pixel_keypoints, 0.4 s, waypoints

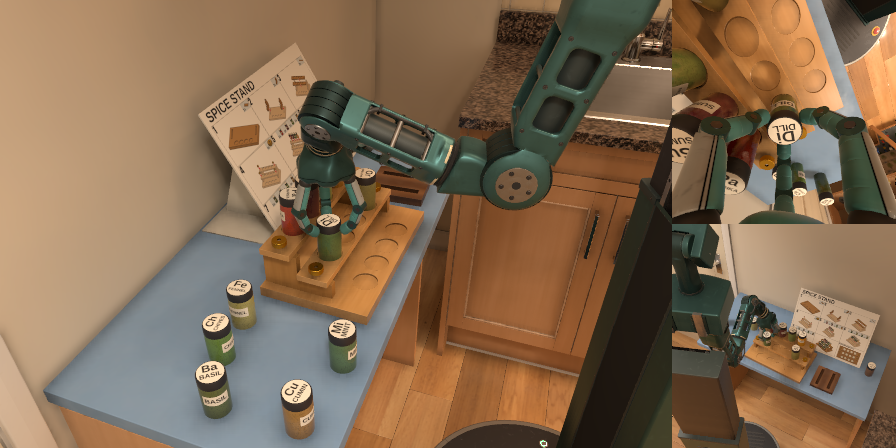R -13 -3 964, 3 82 57, 12 56 -82, 40, tips 0 -28 152, 25 15 153, -24 14 153. Base. Camera 680, -3 -82 -57

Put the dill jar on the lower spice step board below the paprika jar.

R487382484489462489493496480t500495500i503502500m495503500 B500500500
